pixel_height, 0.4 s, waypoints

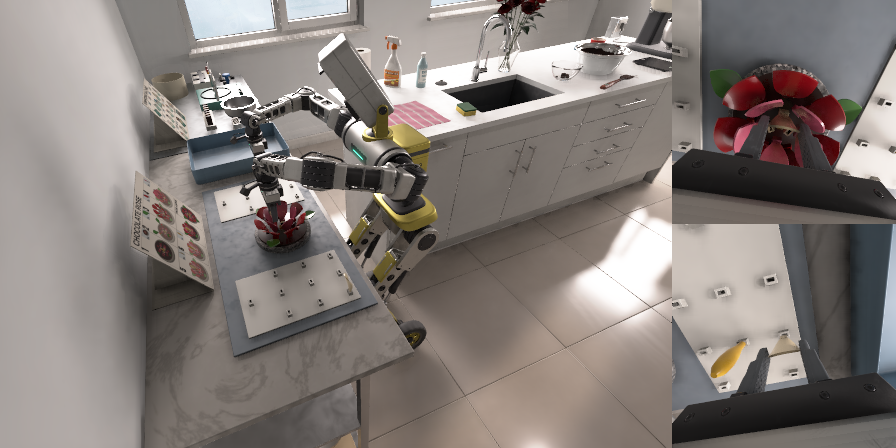R -369 790 1342, 0 100 0, -38 0 93, 41. L -265 785 990, -4 100 -1, -38 0 92, 41. Base. Camera 895, -3 65 76, 100 5 0

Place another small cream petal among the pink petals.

R260165105500500500495 L272214109500500500515 B500500500
